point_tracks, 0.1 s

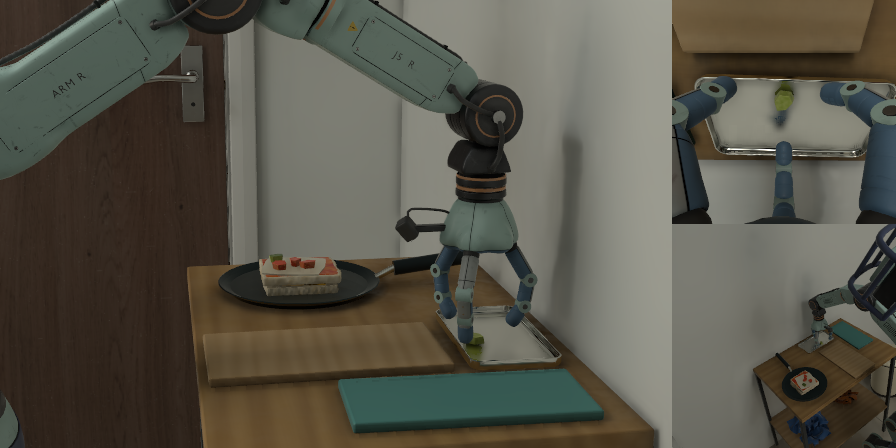R 172 114 1316, 0 97 23, 35 -22 91, 80, tips 0 -54 147, 38 22 145, -39 22 146. Base. Camera 457, 0 -97 -24
0: (478.8, 220.5, 1.288)
1: (465.8, 328.7, 1.270)
2: (484.6, 304.5, 1.361)
3: (0.000, -0.054, 0.147)
4: (0.038, 0.022, 0.145)
5: (-0.039, 0.022, 0.146)
base: (0.000, 0.000, 0.000)

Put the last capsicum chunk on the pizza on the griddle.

0: (478.6, 225.6, 1.289)
1: (467.5, 331.2, 1.280)
2: (482.8, 311.4, 1.354)
3: (0.000, -0.046, 0.147)
4: (0.028, 0.016, 0.134)
5: (-0.029, 0.016, 0.135)
